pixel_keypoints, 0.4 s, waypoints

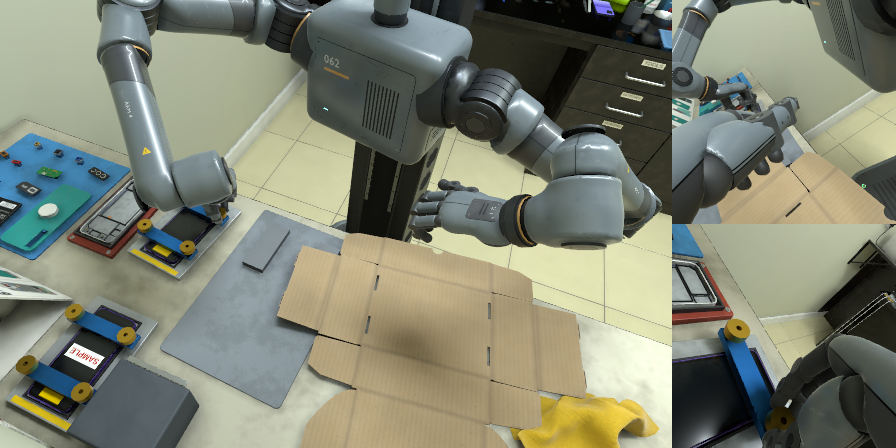R -234 -25 839, -5 63 77, -13 -77 62, 17, tips 17 30 123, 25 64 124, 6 64 124, -13 42 57. L 184 16 666, -3 44 90, 87 45 -19, 0, tips 67 -95 79, 27 -81 105, 6 -85 111, -16 -79 106. Camera 1516, 5 -64 -77

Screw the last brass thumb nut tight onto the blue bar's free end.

R371412503377483510386474495t503520494i499492497m500491496r500501499 L640456501t499500500i500500500m500500500r500500499
